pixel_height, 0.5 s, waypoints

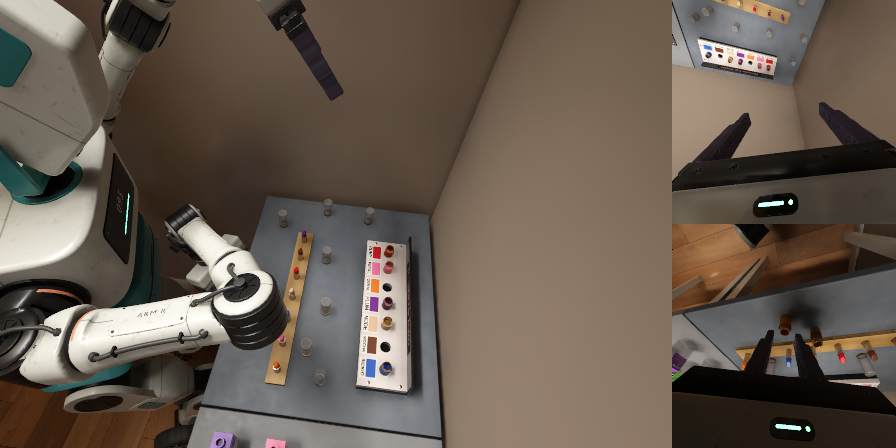R -170 797 381, 37 91 -19, 47 0 88, 38. L -9 309 573, 48 87 14, -28 0 96, 128. Base. Camera 858, 4 79 62, 100 -5 0

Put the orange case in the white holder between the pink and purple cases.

R250306033 L321066550 B500500500
